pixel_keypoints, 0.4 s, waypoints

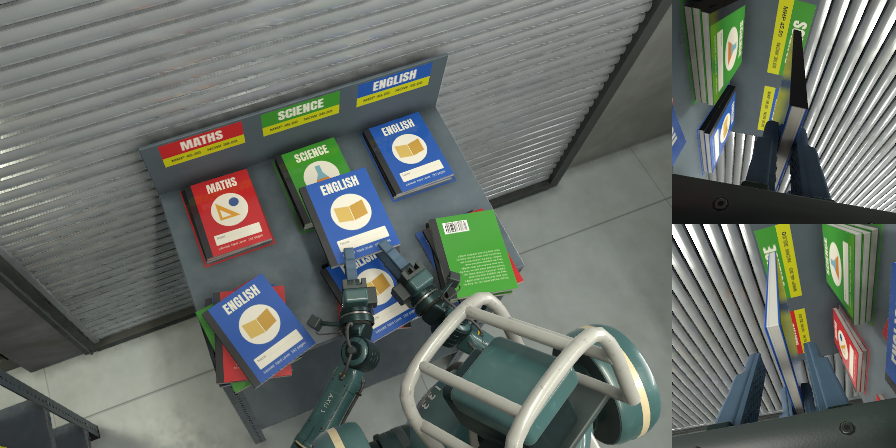R 99 55 1390, -61 -72 34, -3 44 90, 36. L 26 66 1384, -10 -89 44, 2 -45 -89, 12. Base. Camera 2302, 2 -45 -90

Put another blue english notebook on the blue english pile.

R579593505542526516541532493 L518628499512542503511548495 B500500500
